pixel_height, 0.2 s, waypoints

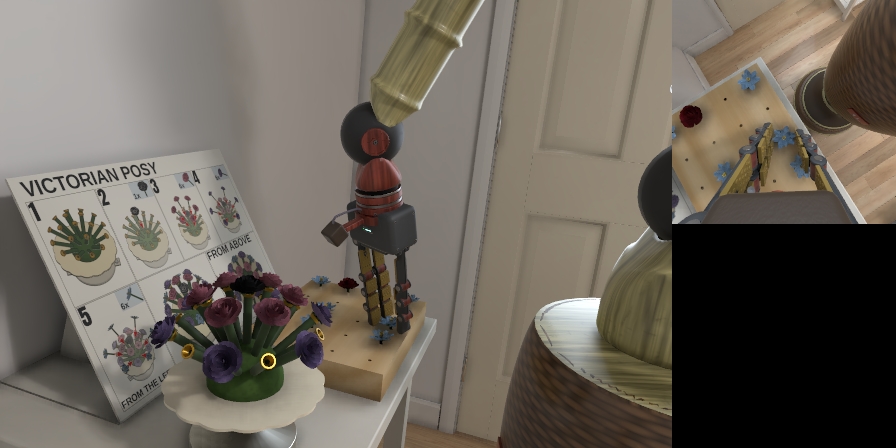R 106 325 746, 20 97 17, 63 1 -78, 35. Base. Camera 390, 2 25 97, 100 -7 0

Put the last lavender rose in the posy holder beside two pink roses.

R390312067499500500496 B500500500
